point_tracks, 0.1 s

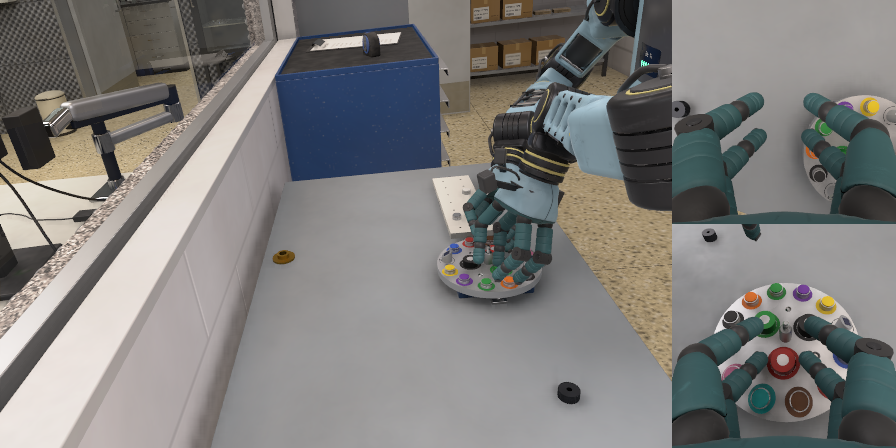R 266 22 911, -29 88 -36, -89 -12 44, 33, tips 19 -25 131, 19 25 131, -19 22 134, -19 -24 133. L 232 58 761, -29 90 32, -32 -41 86, 32, tips 18 24 131, 19 -25 131, -19 -24 131, -19 25 131. Base. Camera 531, -11 -88 -46
0: (505.0, 175.7, 0.955)
1: (508.4, 238.1, 0.900)
2: (476.5, 234.1, 0.923)
3: (0.019, -0.025, 0.131)
4: (0.019, 0.025, 0.131)
5: (-0.019, 0.022, 0.134)
6: (-0.019, -0.024, 0.133)
10: (533.6, 185.4, 0.723)
11: (488.4, 255.2, 0.784)
12: (509.8, 272.6, 0.739)
13: (0.018, 0.024, 0.131)
14: (0.019, -0.025, 0.131)
15: (-0.019, -0.024, 0.131)
16: (-0.019, 0.025, 0.131)
base: (0.000, 0.000, 0.000)

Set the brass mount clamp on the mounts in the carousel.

0: (490.7, 170.4, 0.958)
1: (491.3, 231.6, 0.901)
2: (460.7, 227.6, 0.926)
3: (0.019, -0.024, 0.131)
4: (0.019, 0.024, 0.131)
5: (-0.019, 0.027, 0.132)
6: (-0.019, -0.027, 0.131)
10: (533.7, 185.3, 0.723)
11: (488.6, 255.2, 0.784)
12: (509.9, 272.5, 0.739)
15: (-0.019, -0.025, 0.131)
16: (-0.019, 0.024, 0.131)
